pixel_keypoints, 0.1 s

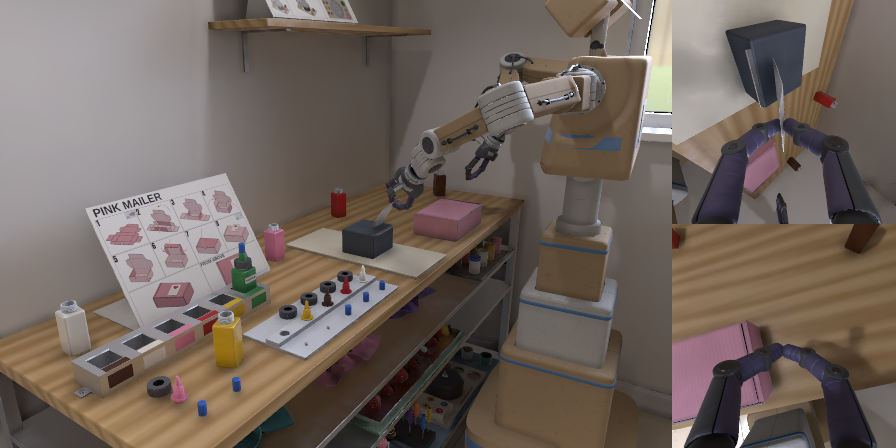R 488 -171 1901, -39 74 55, 77 -7 63, 0, tips 0 -8 143, 0 5 142. L 167 -64 1497, -27 43 86, -62 -76 19, 0, tips 0 6 146, 0 -7 146. Base. Camera 578, -1 -95 -31

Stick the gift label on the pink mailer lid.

R650389500t500499501i500500501 L581415514562445513567452513t500496498i500504498 B500500500
